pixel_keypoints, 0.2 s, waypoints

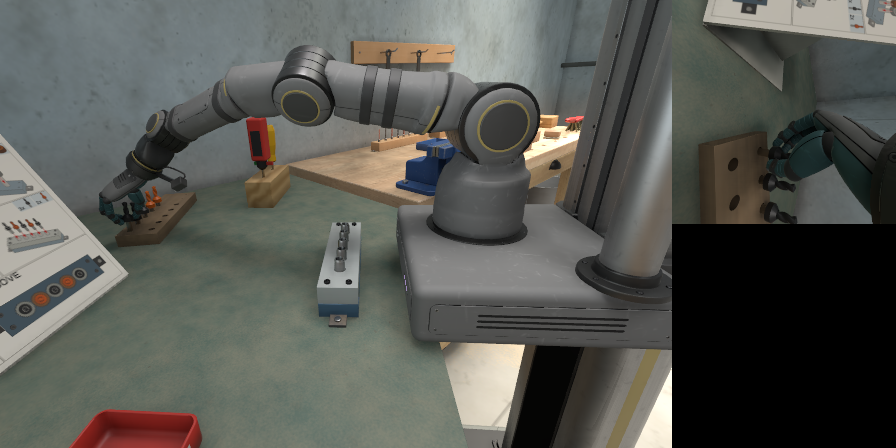R -442 -16 712, -25 65 72, -81 26 -52, 16, tips 13 24 105, 20 52 106, 6 52 105. Base. Camera 1167, -4 -92 -39

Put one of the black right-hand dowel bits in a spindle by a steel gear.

R276410488295474485283478495t501507498i499496499m499497499 B500500500
